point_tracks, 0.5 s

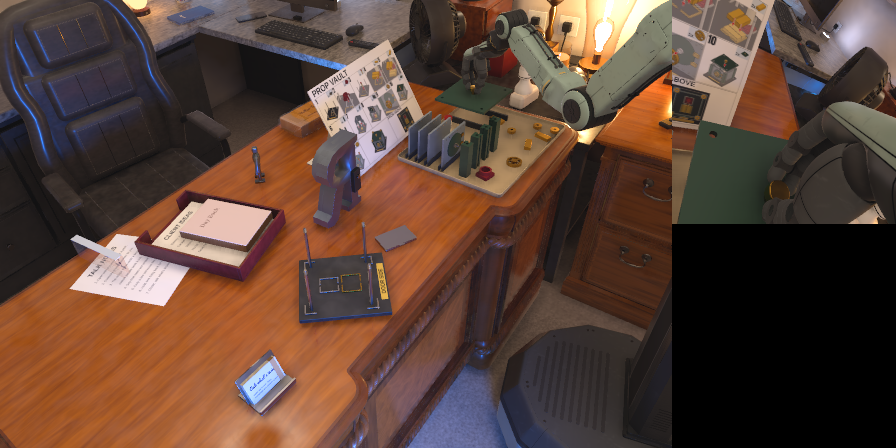R 433 -432 1700, 8 75 65, -34 -60 73, 15, tips 21 36 149, 31 71 150, 10 70 150, -13 52 68. Base. Camera 983, -8 -76 -65
0: (476.8, 47.9, 1.622)
1: (476.4, 87.1, 1.687)
2: (470.6, 82.5, 1.713)
3: (0.021, 0.036, 0.149)
4: (0.031, 0.071, 0.150)
5: (0.010, 0.070, 0.150)
6: (-0.013, 0.052, 0.068)
base: (0.000, 0.000, 0.000)

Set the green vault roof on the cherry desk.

0: (462.5, 64.3, 1.540)
1: (461.5, 103.9, 1.611)
2: (458.1, 101.0, 1.626)
3: (0.023, 0.070, 0.136)
4: (0.028, 0.055, 0.144)
5: (0.007, 0.053, 0.141)
